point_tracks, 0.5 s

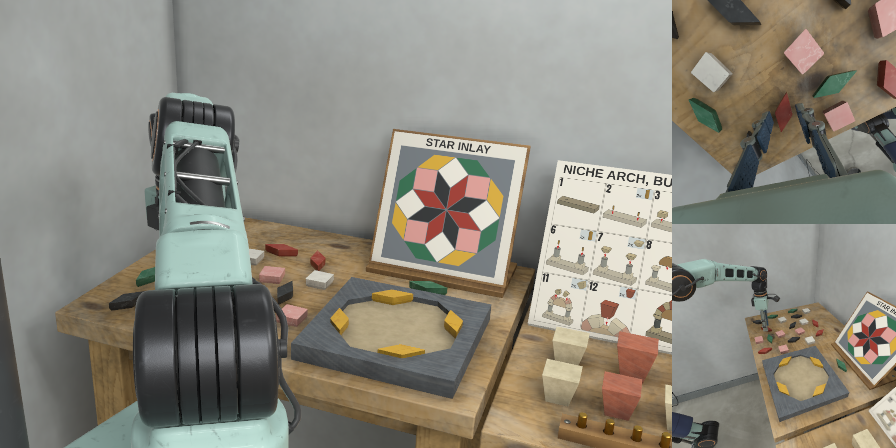R -269 113 1349, -2 93 38, 77 25 -59, 43. Base. Camera 652, 2 -93 -37
0: (176.8, 223.8, 1.304)
1: (169.2, 282.1, 1.367)
2: (192.5, 293.0, 1.330)
base: (0.000, 0.000, 0.000)

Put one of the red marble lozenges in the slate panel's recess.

0: (176.8, 227.3, 1.307)
1: (172.4, 286.6, 1.365)
2: (189.3, 294.6, 1.339)
